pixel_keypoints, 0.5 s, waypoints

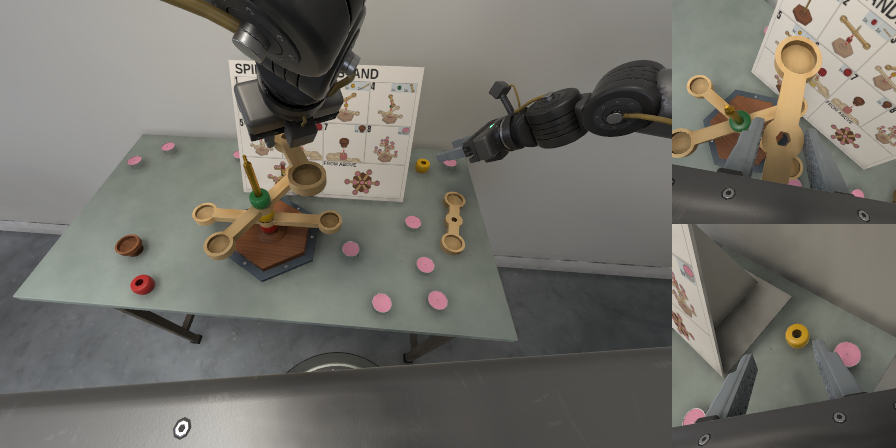R 274 -176 623, -48 0 88, 73 -56 39, 58. L -77 -136 394, -25 4 97, 90 -35 24, 40. Base. Head -4 55. Camera 1269, 0 -57 -82

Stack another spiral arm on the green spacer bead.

R641385610590410597607391590 L454305509454363495441369519 B500500500 E501500
